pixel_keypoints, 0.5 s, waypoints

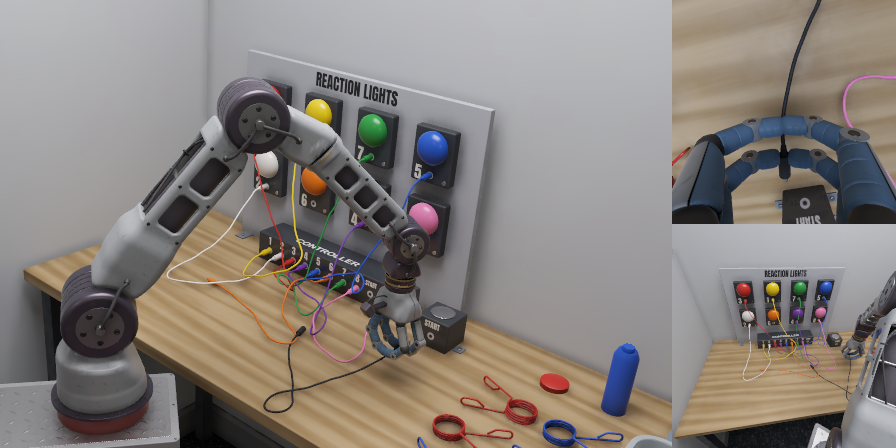R 112 257 1571, -7 92 39, -64 -34 69, 0, tips 18 -5 130, 18 4 130, -18 11 129, -18 -12 129. Base. Camera 893, 8 -92 -39

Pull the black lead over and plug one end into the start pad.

R580615544577694544569688542t500520484i500470471m500471476r500529476 B500500500
